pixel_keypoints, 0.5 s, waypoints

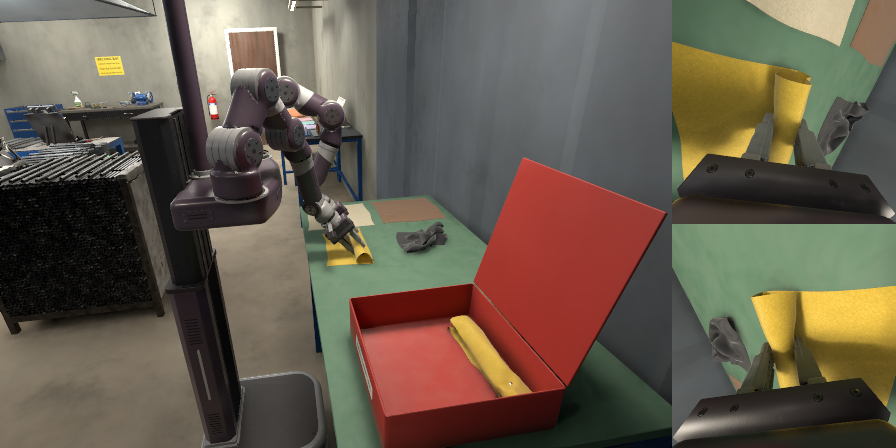R 74 80 1318, 66 66 37, -74 65 18, 31. L 58 33 1427, 66 66 37, 74 -65 -17, 31. Base. Camera 631, -4 -92 -40

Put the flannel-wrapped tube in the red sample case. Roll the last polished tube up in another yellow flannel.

R504497501530527502521538500 L499478501522506502514516501
